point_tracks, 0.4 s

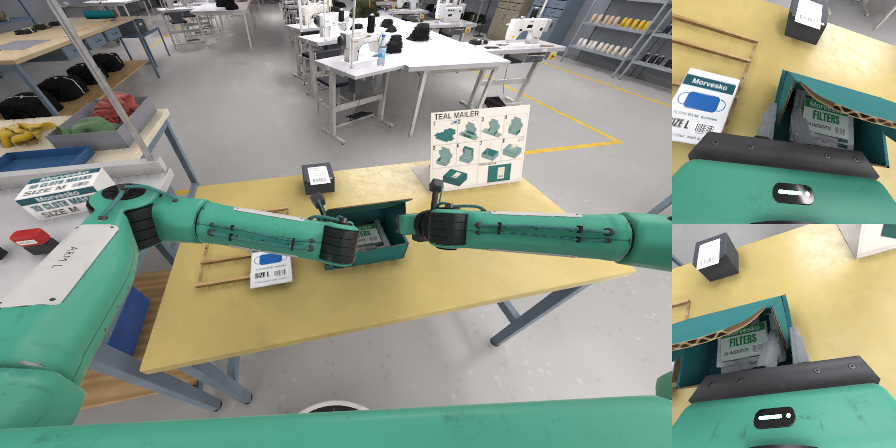R 197 -12 697, -14 -10 99, 99 -8 14, 18. L -27 19 667, -16 -9 98, 97 -22 13, 22. Base. Camera 635, 0 -69 -72
0: (424.7, 222.9, 0.579)
1: (397.1, 219.4, 0.694)
2: (409.8, 218.4, 0.700)
10: (331.2, 236.2, 0.549)
11: (332.5, 228.3, 0.670)
12: (317.5, 231.7, 0.664)
base: (0.000, 0.000, 0.000)

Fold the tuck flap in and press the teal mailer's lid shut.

0: (424.5, 221.9, 0.578)
1: (396.4, 219.0, 0.694)
2: (410.3, 217.9, 0.699)
10: (330.9, 235.5, 0.548)
11: (332.5, 227.9, 0.669)
12: (317.5, 231.3, 0.663)
